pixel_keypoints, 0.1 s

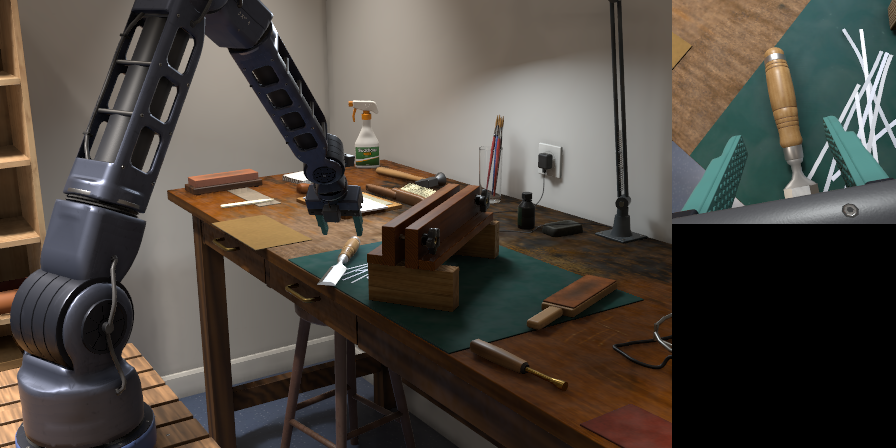R 13 11 1875, 17 62 76, 97 4 -24, 66. Camera 597, -3 -96 -27

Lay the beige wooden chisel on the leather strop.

R497472508489523507524526507
